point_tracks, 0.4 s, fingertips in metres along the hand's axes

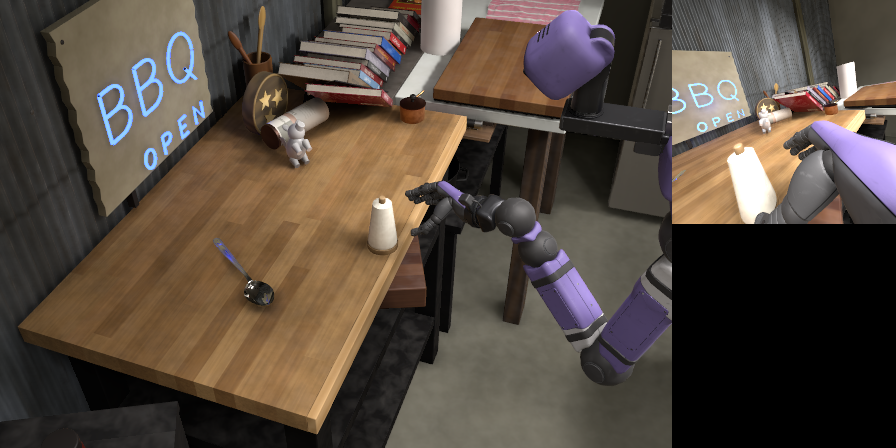R 165 -25 1561, -80 41 43, -4 -77 64, 87, tips 15 -3 122, 21 98 121, 4 99 123, -13 100 120, -28 97 101. Base. Camera 1982, -5 -78 -63
0: (462.6, 187.1, 1.509)
1: (415.8, 230.9, 1.527)
2: (410.2, 192.6, 1.595)
3 thumb: (0.015, -0.003, 0.122)
4 index: (0.021, 0.098, 0.121)
5 middle: (0.004, 0.099, 0.123)
6 ring: (-0.013, 0.100, 0.120)
7 little: (-0.028, 0.097, 0.101)
base: (0.000, 0.000, 0.000)

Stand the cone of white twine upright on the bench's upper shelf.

0: (441.9, 192.8, 1.520)
1: (395.6, 236.0, 1.538)
2: (390.9, 197.8, 1.606)
3 thumb: (0.015, -0.004, 0.121)
4 index: (0.021, 0.099, 0.121)
6 ring: (-0.013, 0.100, 0.119)
